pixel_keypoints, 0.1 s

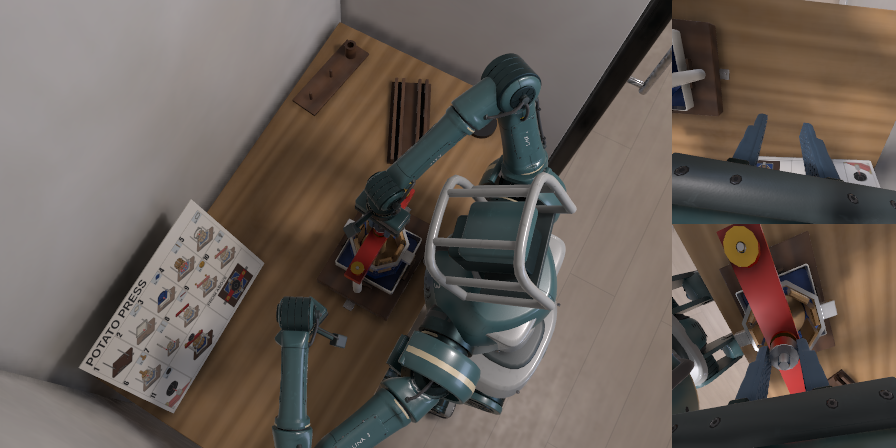R 100 6 1459, 3 34 94, -79 -56 23, 31. L -65 237 1399, 4 35 94, -63 74 -25, 39. Base. Camera 1607, -3 -34 -94

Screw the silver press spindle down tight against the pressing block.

R546476502552512502536497501 L464647500 B500500500
